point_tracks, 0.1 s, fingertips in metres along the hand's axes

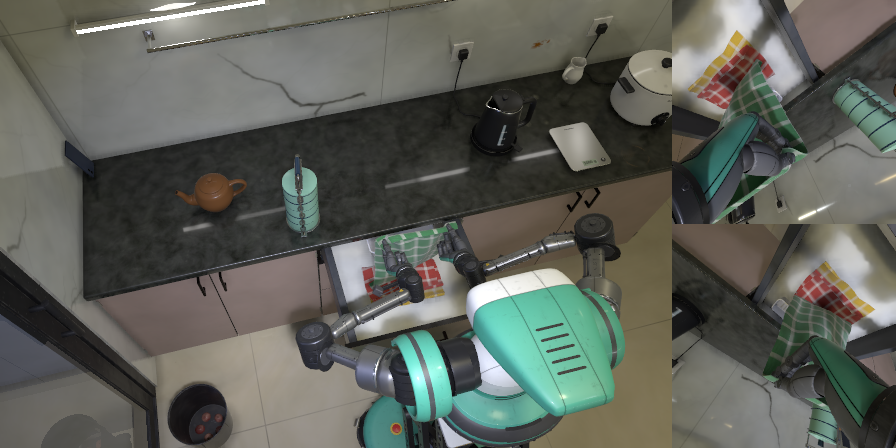R 355 17 1683, -25 -87 43, -1 45 89, 0, tips 15 41 126, 25 47 125, 6 50 126, -10 43 56, -22 42 51. L 157 64 1691, -26 -87 42, 2 -44 -90, 0, tips 19 -41 125, 21 -53 126, 6 -46 125, -10 -43 56, -22 -42 51. Base. Camera 2518, -1 -52 -85
0: (461.3, 262.5, 1.630)
1: (448.5, 226.9, 1.674)
2: (447.3, 229.7, 1.691)
3 thumb: (0.015, 0.041, 0.126)
4 index: (0.025, 0.047, 0.125)
5 middle: (0.006, 0.050, 0.126)
6 ring: (-0.010, 0.043, 0.056)
7 little: (-0.022, 0.042, 0.051)
10: (396.4, 277.8, 1.640)
11: (385.1, 241.9, 1.682)
12: (384.5, 244.5, 1.700)
13 thumb: (0.019, -0.041, 0.125)
14 index: (0.021, -0.053, 0.126)
15 middle: (0.006, -0.046, 0.125)
16 ring: (-0.010, -0.043, 0.056)
17 little: (-0.022, -0.042, 0.051)
base: (0.000, 0.000, 0.000)

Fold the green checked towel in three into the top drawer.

0: (461.0, 260.5, 1.630)
1: (448.3, 224.9, 1.673)
2: (447.0, 227.7, 1.691)
3 thumb: (0.019, 0.073, 0.111)
4 index: (0.019, 0.035, 0.119)
5 middle: (0.005, 0.037, 0.117)
7 little: (-0.021, 0.041, 0.051)
10: (396.0, 276.8, 1.641)
11: (384.8, 240.8, 1.682)
12: (384.2, 243.4, 1.700)
13 thumb: (0.019, -0.071, 0.110)
14 index: (0.019, -0.037, 0.120)
15 middle: (0.004, -0.033, 0.117)
